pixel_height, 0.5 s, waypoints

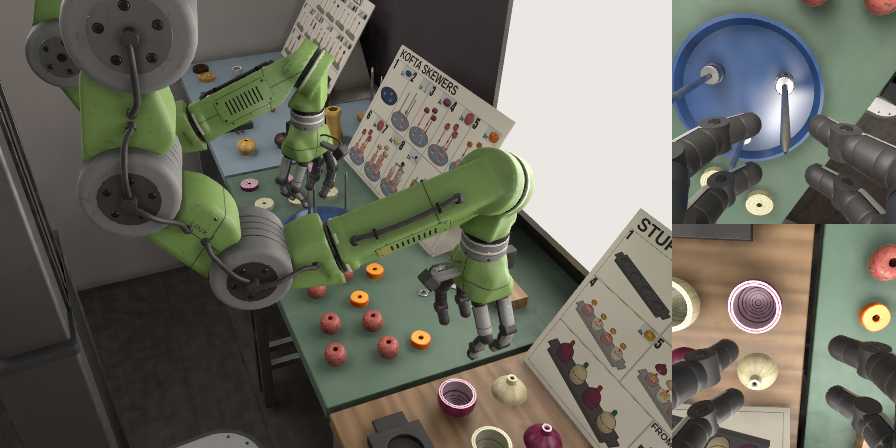R 186 665 641, 0 100 0, -41 0 91, 56, tips 18 -36 147, 18 36 147, -18 36 147, -18 -36 146. L -59 665 1000, -3 100 3, -67 0 -74, 29, tips 18 22 146, 18 -22 147, -18 -22 147, -18 23 146. Base. Camera 795, 0 59 80, 100 1 0

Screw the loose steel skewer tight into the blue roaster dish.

R468329130t500500500i500500500m500500500r500500500 L305191133498475496501t500500500i500500500m500500500r500500500 B500500500
